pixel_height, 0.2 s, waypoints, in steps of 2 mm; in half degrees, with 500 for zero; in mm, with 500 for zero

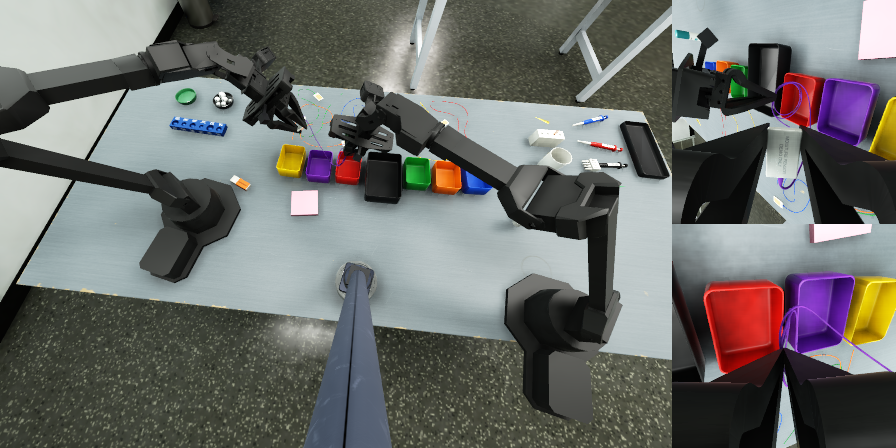R 29 529 418, -33 91 25, -94 -35 5, 0. L -82 444 424, 68 73 -7, -73 69 4, 19. Camera 1503, 0 93 38, 100 0 0

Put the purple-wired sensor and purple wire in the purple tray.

R336152484506502509500 L286122530500503501497
